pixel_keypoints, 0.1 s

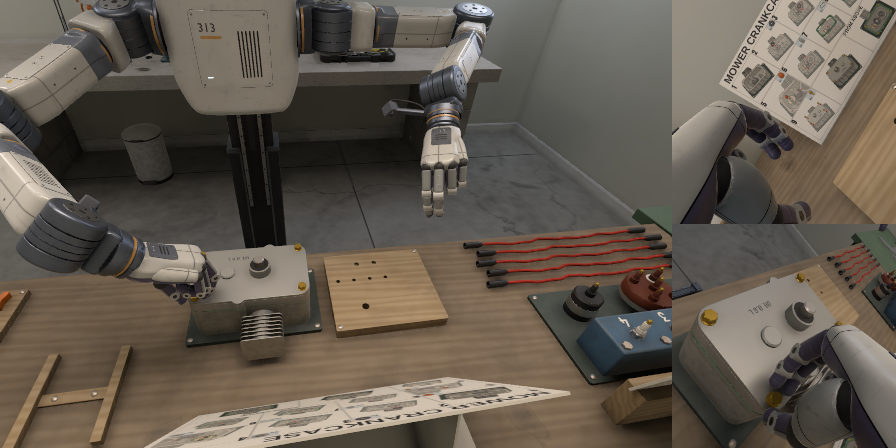R -249 119 610, 0 76 65, 86 -33 38, 18, tips 15 30 124, 24 64 126, 7 64 126, -10 40 66, -21 39 59. L 185 -39 665, 12 92 37, 28 -39 88, 50, tips 15 -15 124, 24 -79 126, 6 -79 125, -10 -40 66, -21 -39 60. Base. Camera 604, 3 -77 -63

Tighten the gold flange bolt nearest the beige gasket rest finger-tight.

R334525499344607499367594499t500500500i500500500m500500500r500500500l500500500 L596372501598458504596479497t500500500i500500500m500499500r500500499l500500500 B500500500
